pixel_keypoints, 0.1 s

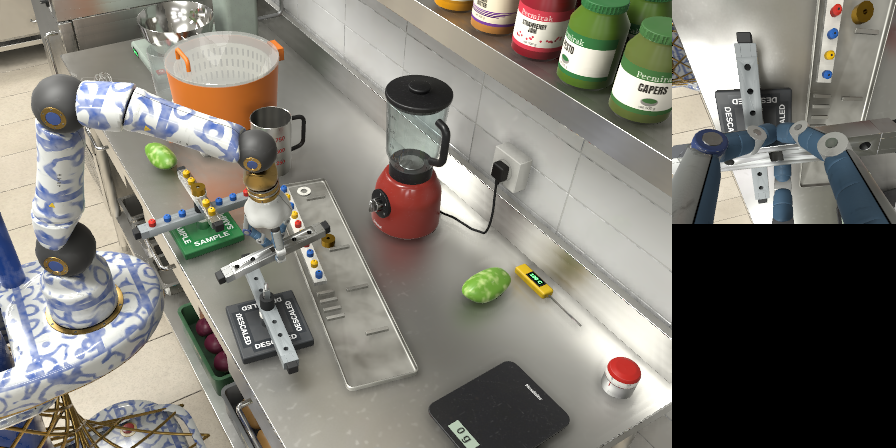R -121 41 1361, 7 67 74, 98 8 -16, 19, tips 0 -15 143, 6 -4 144, -26 14 147. Base. Camera 1107, 2 -76 -65

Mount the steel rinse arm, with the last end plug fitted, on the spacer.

R428482496429551487440554487t500504498i485499493m518491493 B500500500
